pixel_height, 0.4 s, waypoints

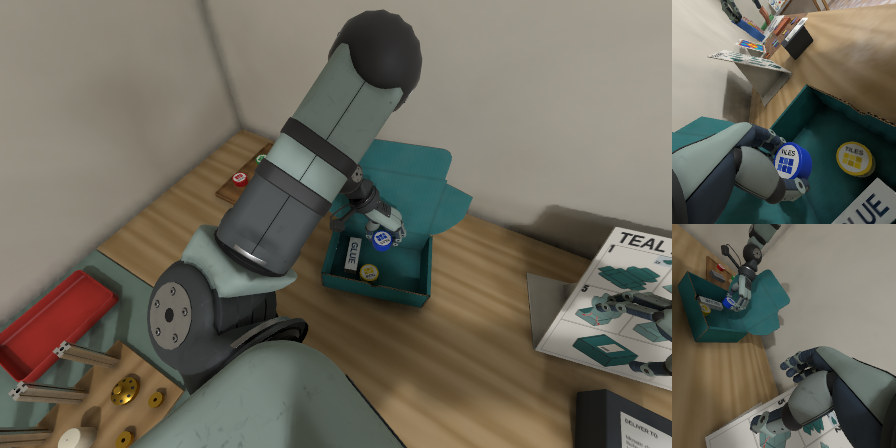R 401 405 96, -5 96 26, -20 -26 94, 66, tips 12 0 105, 18 79 106, 3 78 105, -11 79 103. L 108 550 347, 0 100 -1, -98 1 21, 37, tips 13 -14 105, 17 -65 106, 4 -63 105, -10 -58 102. Base. Head 48 54. Camera 648, 0 81 58, 100 0 0

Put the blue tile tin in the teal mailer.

R621333243500500500499t500500500i500500500m500500500r500500500 L379254024500502500485t501486498i500512498m500503499r500500500 B500500500
